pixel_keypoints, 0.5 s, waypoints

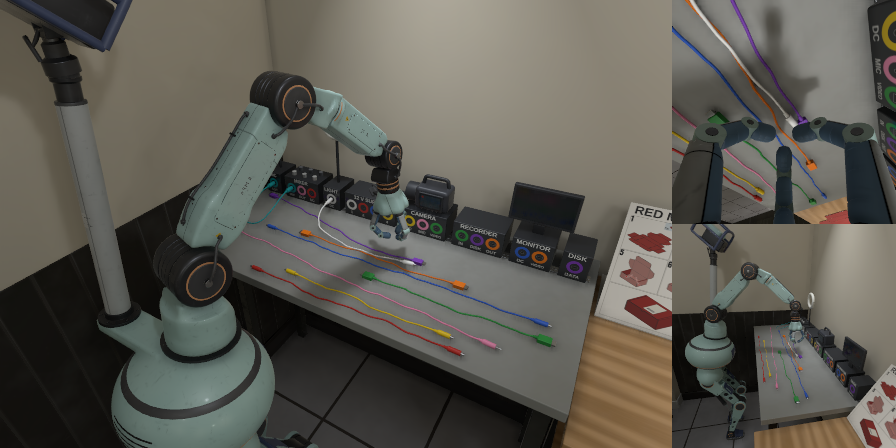R 168 36 1224, 18 86 47, 98 -14 -13, 21, tips 0 -19 133, 16 9 132, -16 9 132. Base. Camera 786, -4 -84 -54

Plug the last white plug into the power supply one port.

R561474491557531492575528491t500500500i500500500m500500500 B500500500
